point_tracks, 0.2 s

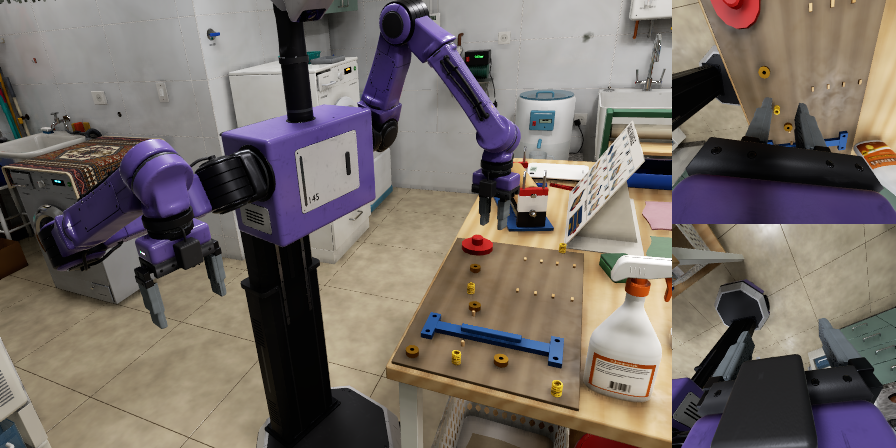R -226 121 725, 8 91 42, -68 36 -64, 94. L 376 -6 1119, 9 90 42, 70 24 -68, 34. Base. Camera 661, -9 -91 -42
0: (171.2, 231.2, 0.675)
1: (219.6, 284.5, 0.762)
2: (154.9, 318.7, 0.689)
10: (495.1, 172.7, 1.068)
11: (503.0, 223.1, 1.100)
12: (482.2, 217.7, 1.137)
base: (0.000, 0.000, 0.000)

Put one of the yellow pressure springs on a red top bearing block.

0: (171.1, 231.3, 0.675)
1: (219.6, 284.6, 0.762)
2: (154.8, 318.9, 0.689)
10: (478.4, 198.3, 1.049)
11: (485.7, 249.5, 1.079)
12: (467.0, 242.0, 1.119)
